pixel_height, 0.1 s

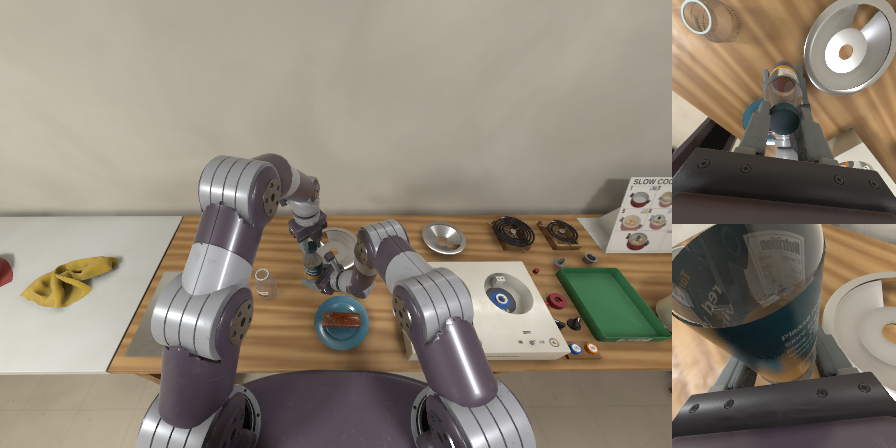R -83 821 486, -70 54 47, 56 0 83, 62. L -75 648 482, 1 100 0, 79 0 62, 33. Base. Head 0 49. Camera 889, 0 75 66, 100 0 0

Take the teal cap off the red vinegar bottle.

R311274069500501500494 L310245242500444500494 B500500500
